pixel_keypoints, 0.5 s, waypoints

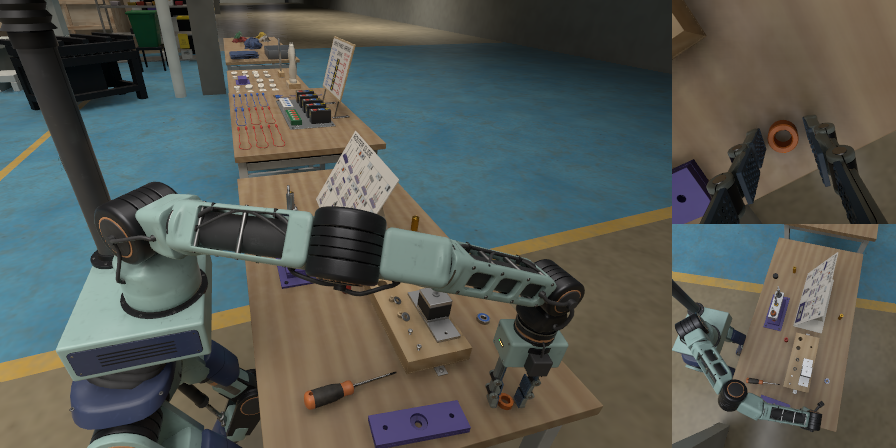R 335 336 738, 0 85 53, 100 0 0, 42. Base. Camera 699, 0 -85 -53

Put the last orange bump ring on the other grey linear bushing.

R684694501660754500678755500 B500500500
